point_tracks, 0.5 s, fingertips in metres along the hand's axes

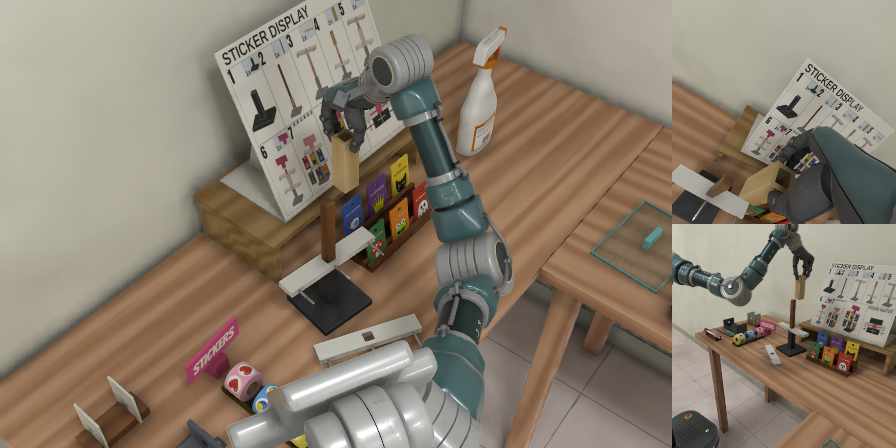R 15 -144 1261, 1 70 72, -66 -54 53, 28, tips 15 24 124, 24 67 125, 7 67 125, -10 43 56, -22 42 51. Base. Camera 1209, -1 -70 -72
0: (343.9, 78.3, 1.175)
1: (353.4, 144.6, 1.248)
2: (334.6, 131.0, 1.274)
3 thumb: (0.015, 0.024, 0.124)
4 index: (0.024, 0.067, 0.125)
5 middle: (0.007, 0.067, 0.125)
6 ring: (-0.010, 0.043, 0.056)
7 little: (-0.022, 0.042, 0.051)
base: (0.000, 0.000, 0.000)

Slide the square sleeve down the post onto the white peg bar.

0: (332.2, 87.1, 1.161)
1: (339.0, 151.2, 1.239)
2: (325.8, 141.3, 1.257)
3 thumb: (0.018, 0.046, 0.118)
4 index: (0.023, 0.057, 0.122)
5 middle: (0.006, 0.056, 0.121)
6 ring: (-0.010, 0.043, 0.055)
